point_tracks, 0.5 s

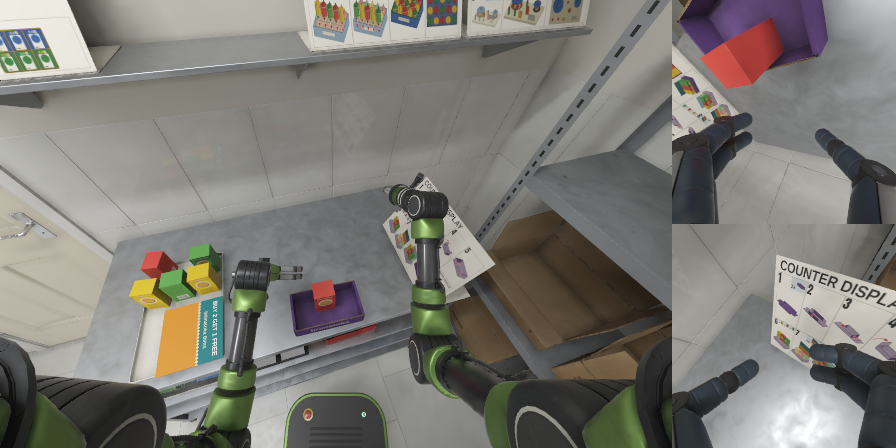R 235 -72 830, 31 4 95, 80 53 -28, 48, tips 0 -33 130, 12 32 131, -12 33 131. L -159 157 816, 46 14 88, -89 1 46, 69, tips 0 43 145, 12 -43 147, -12 -42 147. Base. Head 0 50. Camera 1748, 0 -64 -77
0: (402.4, 196.7, 0.716)
1: (395.4, 196.6, 0.840)
2: (413.1, 206.8, 0.821)
3: (0.000, -0.033, 0.130)
4: (0.012, 0.032, 0.131)
5: (-0.012, 0.033, 0.131)
10: (261.4, 271.4, 0.710)
11: (277.0, 269.2, 0.836)
12: (298.2, 271.3, 0.795)
13: (0.000, 0.043, 0.145)
14: (0.012, -0.043, 0.147)
15: (-0.012, -0.042, 0.147)
base: (0.000, 0.000, 0.000)
head: (0.000, 0.880)

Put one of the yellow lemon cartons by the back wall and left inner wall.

0: (402.4, 196.7, 0.716)
1: (395.4, 196.6, 0.840)
2: (413.1, 206.8, 0.820)
3: (0.000, -0.034, 0.129)
5: (-0.012, 0.032, 0.131)
10: (239.1, 281.7, 0.711)
11: (254.4, 270.9, 0.839)
12: (267.5, 254.3, 0.804)
15: (-0.012, -0.043, 0.147)
